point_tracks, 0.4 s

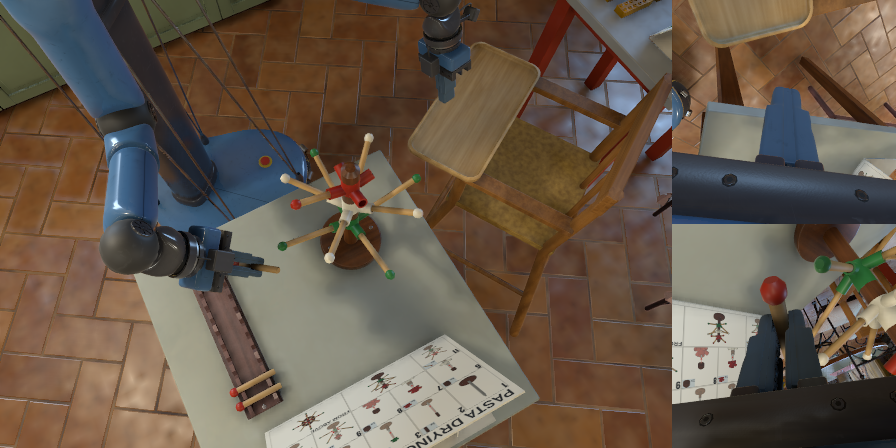R -140 71 867, 62 18 76, 15 -98 11, 10. L 225 -265 1053, 22 57 79, 57 59 -58, 0. Base. Camera 1859, -3 -38 -93
0: (192.1, 255.9, 0.776)
1: (250.0, 274.2, 0.865)
2: (253.1, 256.5, 0.869)
10: (442.4, 43.5, 0.957)
11: (448.8, 95.4, 1.047)
12: (442.0, 91.0, 1.058)
base: (0.000, 0.000, 0.000)

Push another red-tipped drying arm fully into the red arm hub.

0: (188.6, 215.8, 0.745)
1: (256.2, 233.2, 0.827)
2: (260.5, 216.9, 0.823)
10: (442.4, 43.4, 0.958)
11: (448.8, 95.3, 1.047)
12: (442.0, 91.0, 1.058)
